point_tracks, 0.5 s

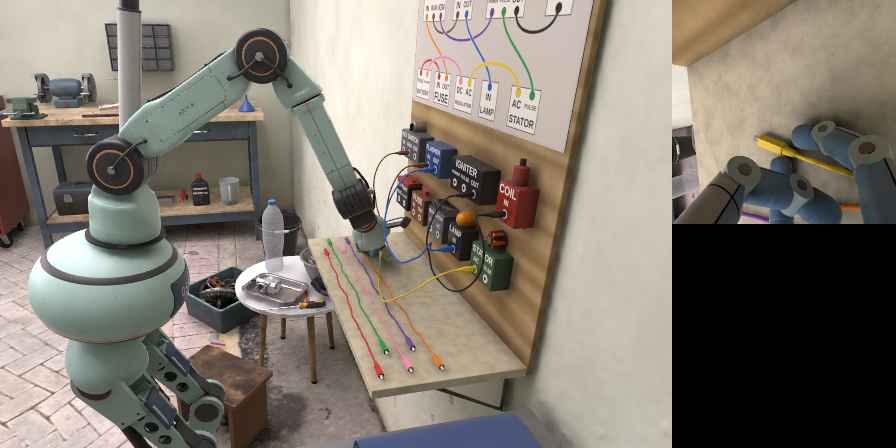R 120 74 1250, 33 51 79, -44 83 -35, 26, tips 0 28 102, 16 6 145, -16 6 146. Base. Camera 547, 1 -93 -37
0: (368.1, 228.0, 1.156)
1: (384.4, 243.9, 1.258)
2: (377.3, 258.6, 1.242)
3: (0.000, 0.028, 0.102)
4: (0.016, 0.006, 0.145)
5: (-0.016, 0.006, 0.146)
base: (0.000, 0.000, 0.000)

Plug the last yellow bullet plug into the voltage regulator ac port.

0: (368.1, 228.9, 1.158)
1: (383.0, 247.3, 1.258)
2: (378.5, 256.7, 1.248)
4: (0.003, 0.004, 0.142)
5: (-0.004, 0.005, 0.142)
